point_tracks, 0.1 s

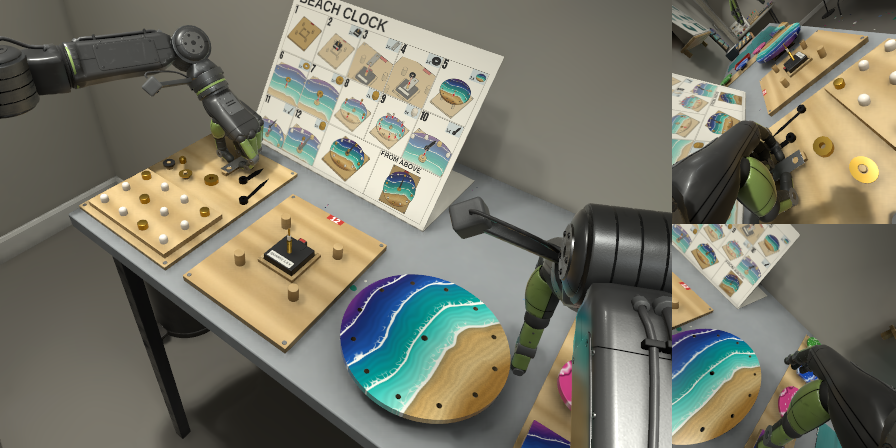R 206 100 521, -6 73 68, 47 -58 67, 96, tips 15 -12 123, 21 106 124, 4 106 125, -13 107 122, -28 104 102. L -184 -108 940, -1 76 65, -80 -40 44, 8, tips 18 -30 106, 18 -62 107, 7 -43 72, -10 -40 64, -21 -39 58. Base. Camera 571, 6 -73 -68
0: (576.6, 236.8, 0.440)
1: (519.7, 361.1, 0.482)
2: (542.4, 282.6, 0.560)
3: (0.015, -0.012, 0.123)
4: (0.021, 0.106, 0.124)
5: (0.004, 0.106, 0.125)
6: (-0.013, 0.107, 0.122)
7: (-0.028, 0.104, 0.102)
10: (229.4, 107.9, 0.862)
11: (232.2, 163.2, 0.946)
12: (242.7, 168.2, 0.934)
13: (0.018, -0.030, 0.106)
14: (0.018, -0.062, 0.107)
15: (0.007, -0.043, 0.072)
16: (-0.010, -0.040, 0.064)
17: (-0.021, -0.039, 0.058)
base: (0.000, 0.000, 0.000)

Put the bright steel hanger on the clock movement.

0: (576.7, 236.9, 0.440)
1: (519.8, 361.2, 0.482)
2: (542.5, 282.6, 0.560)
10: (229.1, 101.2, 0.853)
11: (232.7, 157.9, 0.937)
12: (241.8, 162.2, 0.926)
13: (0.018, -0.033, 0.105)
14: (0.018, -0.060, 0.106)
15: (0.007, -0.043, 0.069)
16: (-0.010, -0.040, 0.061)
17: (-0.020, -0.039, 0.055)
